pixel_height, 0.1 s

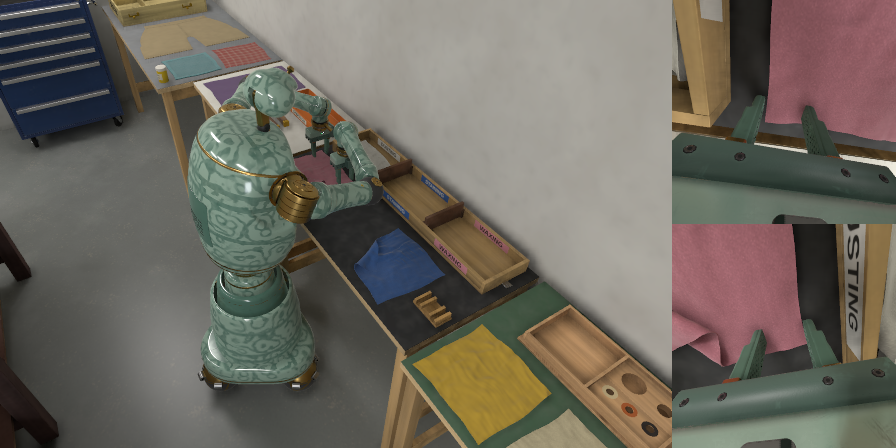R 43 1142 1491, 0 100 0, 88 -1 48, 46. L -58 1142 1669, -1 100 0, -88 -1 -48, 46. Base. Camera 1155, 0 68 73, 100 -1 0

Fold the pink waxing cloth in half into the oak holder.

R344178009500500500501 L319152011 B500500500
